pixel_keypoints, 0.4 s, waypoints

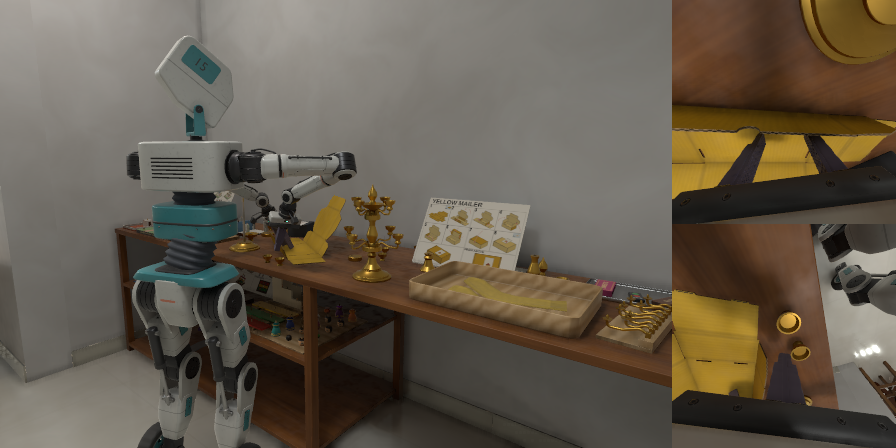R -251 100 1859, -28 82 49, -92 -8 -39, 0. L -238 101 2123, 41 82 40, -53 -14 83, 69. Base. Camera 483, 0 -99 -17

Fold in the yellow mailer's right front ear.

R447501503443535503438535503 L439503502447531501455536501 B500500500
